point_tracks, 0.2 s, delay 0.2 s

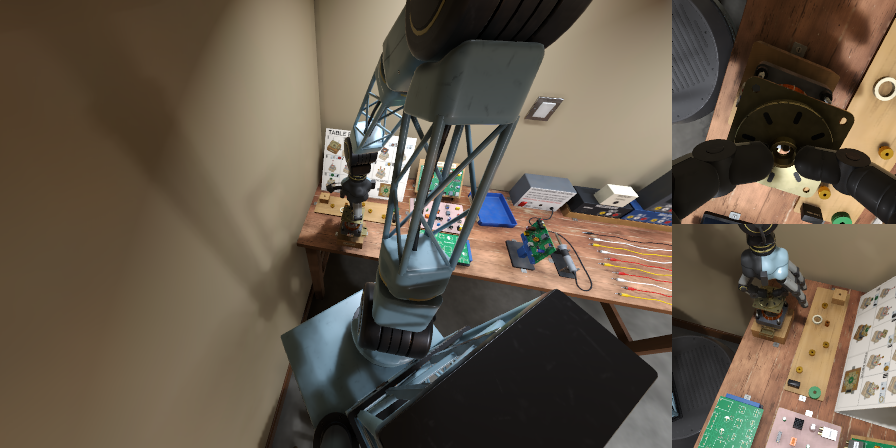R 68 -49 870, -1 59 81, -12 -80 59, 13, tips 0 -19 159, 30 94 177, 0 17 160, -30 95 176. Base. Camera 836, 0 -60 -80
0: (355.0, 188.2, 0.773)
1: (353.2, 213.7, 0.860)
2: (351.8, 207.1, 0.880)
3: (0.000, -0.019, 0.159)
4: (0.030, 0.094, 0.177)
5: (0.000, 0.017, 0.160)
6: (-0.030, 0.095, 0.176)
base: (0.000, 0.000, 0.000)

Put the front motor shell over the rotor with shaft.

0: (354.3, 195.4, 0.799)
1: (352.4, 218.1, 0.890)
2: (351.6, 214.2, 0.902)
3: (0.000, -0.011, 0.154)
5: (0.000, 0.004, 0.153)
